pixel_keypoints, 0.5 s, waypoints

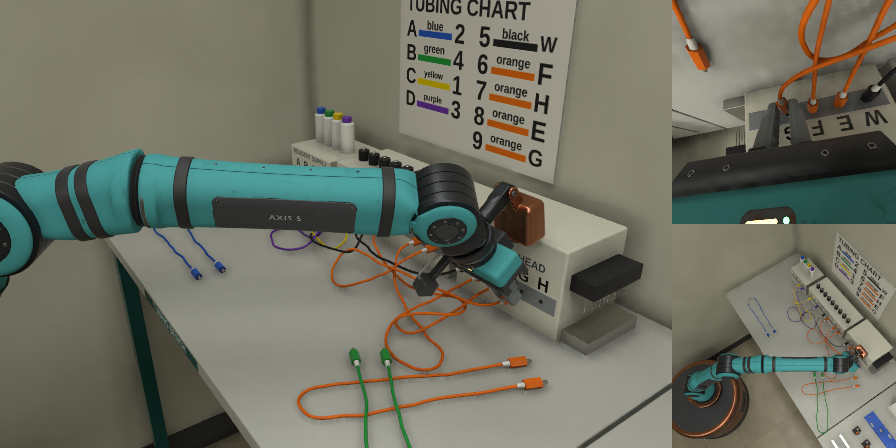R 254 103 882, 54 57 62, -54 -34 77, 13. Camera 1384, -3 -91 -42

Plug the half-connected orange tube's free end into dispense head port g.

R649531513684598518674590506
